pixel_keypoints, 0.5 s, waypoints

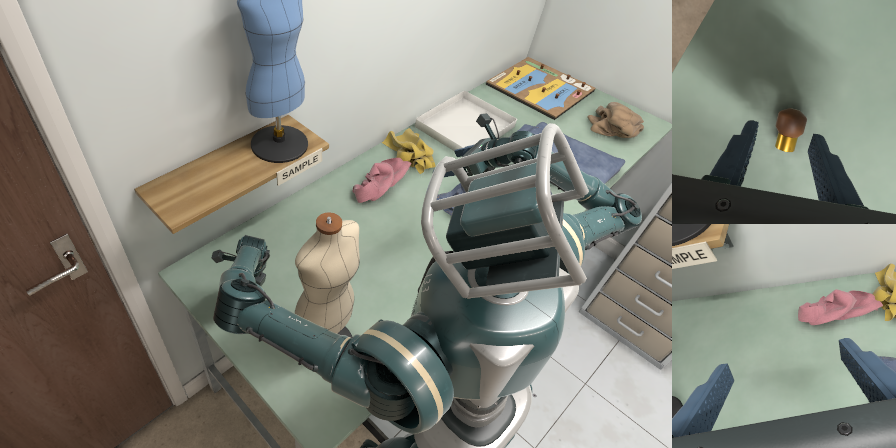R 295 -159 1299, -62 7 78, 63 -55 55, 100. L -250 187 1374, -22 60 77, 43 -65 63, 48. Base. Camera 1201, 4 -68 -74

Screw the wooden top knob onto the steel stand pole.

R651395500 L413573526415592524402619525 B500500500
